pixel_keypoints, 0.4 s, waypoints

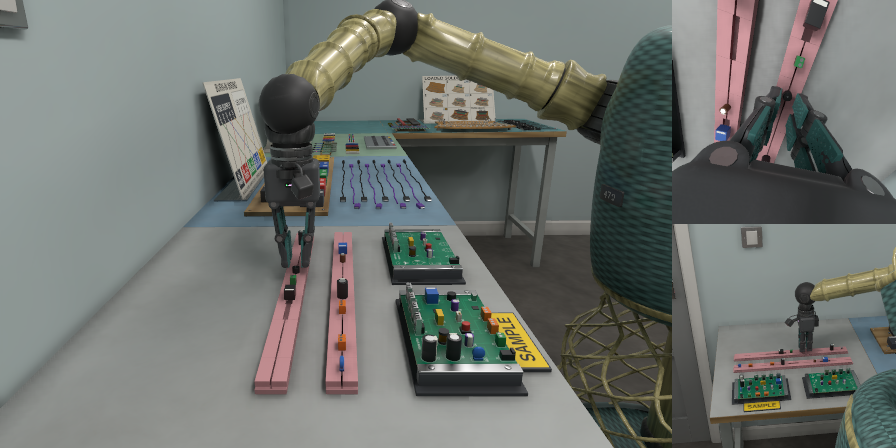R -64 44 752, 2 95 32, -100 1 2, 18. Camera 327, -1 -95 -32

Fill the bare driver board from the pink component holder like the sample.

R456439503
